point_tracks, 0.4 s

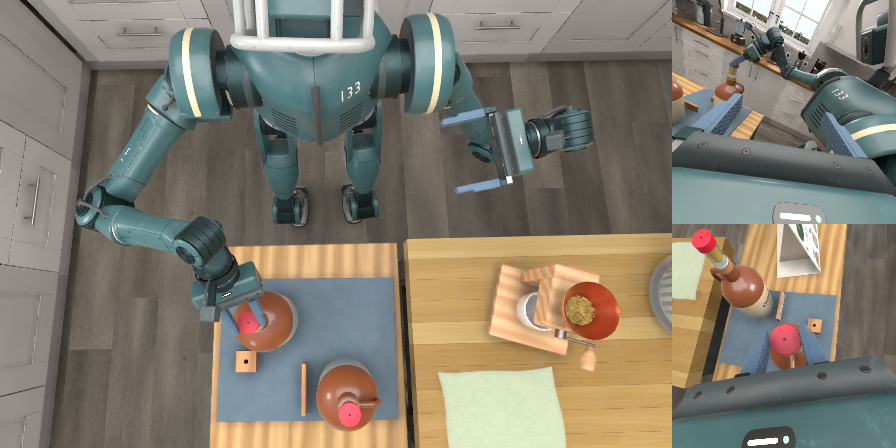R -164 184 771, 22 76 61, -94 34 -8, 40. L 210 -120 727, -98 20 2, -20 -98 3, 110. Base. Camera 1111, 0 -21 -98
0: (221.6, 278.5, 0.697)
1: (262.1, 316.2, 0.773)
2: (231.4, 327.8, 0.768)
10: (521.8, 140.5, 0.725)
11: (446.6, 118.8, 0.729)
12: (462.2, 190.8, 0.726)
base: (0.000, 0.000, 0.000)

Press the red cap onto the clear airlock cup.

0: (222.1, 278.7, 0.700)
1: (252.4, 320.0, 0.774)
2: (241.8, 324.0, 0.773)
